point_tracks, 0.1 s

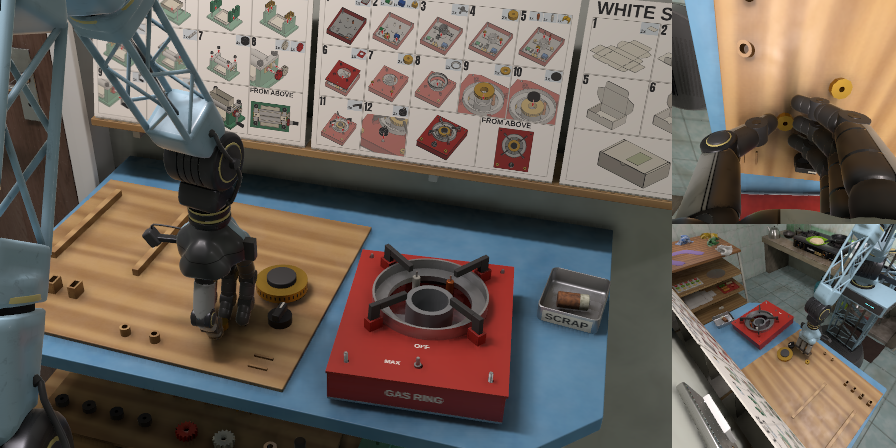R -177 142 1294, 0 84 54, 23 -52 82, 19, tips 0 -20 175, 30 17 177, 0 22 178, -30 17 177. Camera 857, 0 -84 -55
0: (212.4, 251.8, 1.229)
1: (214.0, 325.0, 1.278)
2: (222.7, 309.3, 1.310)
3: (0.000, -0.020, 0.175)
4: (0.030, 0.017, 0.177)
5: (0.000, 0.022, 0.178)
6: (-0.030, 0.017, 0.177)

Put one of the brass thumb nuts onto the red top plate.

0: (211.0, 232.8, 1.212)
1: (214.5, 304.7, 1.267)
2: (220.0, 295.1, 1.287)
3: (0.000, -0.015, 0.173)
5: (0.000, 0.016, 0.176)
